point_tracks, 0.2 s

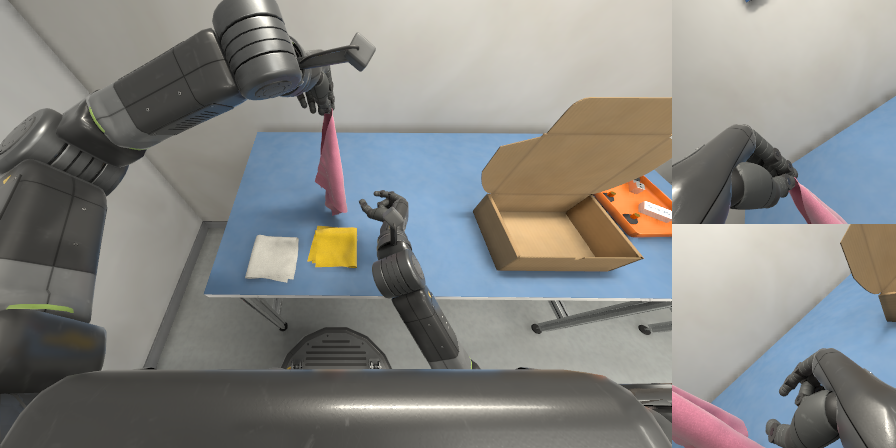R 86 -62 551, -54 -45 72, 82 -48 31, 17, tips 15 24 124, 15 70 125, 6 44 74, -10 40 66, -22 39 60. L -19 -228 440, 18 25 95, -9 97 -24, 0, tips 17 -49 123, 23 -55 127, 5 -42 122, -13 -47 122, -28 -49 110. Base. Head 0 54. Camera 1374, 0 -55 -83
0: (407.5, 219.0, 0.465)
1: (364.2, 201.1, 0.545)
2: (375.9, 194.4, 0.557)
3: (0.015, 0.024, 0.124)
4: (0.015, 0.070, 0.125)
5: (0.006, 0.044, 0.074)
6: (-0.010, 0.040, 0.066)
7: (-0.022, 0.039, 0.060)
10: (306.8, 45.3, 0.326)
11: (324.8, 111.2, 0.437)
12: (325.8, 102.6, 0.442)
13: (0.017, -0.049, 0.123)
14: (0.023, -0.055, 0.127)
15: (0.005, -0.042, 0.122)
16: (-0.013, -0.047, 0.122)
17: (-0.028, -0.049, 0.110)
base: (0.000, 0.000, 0.000)
head: (0.000, 0.948)

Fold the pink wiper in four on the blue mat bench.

0: (404.8, 220.1, 0.464)
1: (362.6, 201.4, 0.545)
2: (374.6, 194.9, 0.556)
5: (0.006, 0.043, 0.074)
6: (-0.010, 0.040, 0.065)
7: (-0.021, 0.039, 0.060)
10: (311.9, 40.1, 0.328)
11: (327.1, 110.0, 0.437)
12: (327.0, 102.1, 0.443)
13: (0.021, -0.085, 0.099)
14: (0.018, -0.026, 0.113)
15: (0.006, -0.036, 0.118)
head: (0.000, 0.946)
